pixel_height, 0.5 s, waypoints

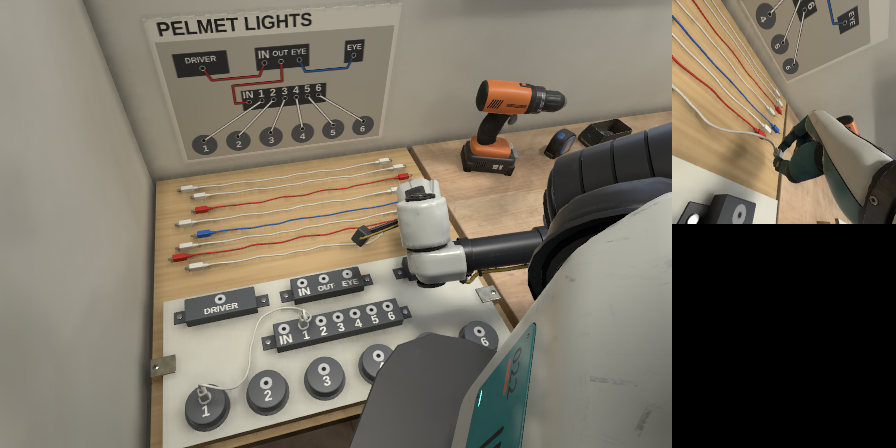R 189 607 565, 38 89 26, -17 -21 96, 2, tips 14 34 124, 16 57 125, 7 44 67, -10 41 59, -21 40 54. Base. Camera 677, 3 74 67, 100 -4 0

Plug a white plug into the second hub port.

R405221093507508543498t501505499i500496499m500500500r500501499l500500500 B500500500
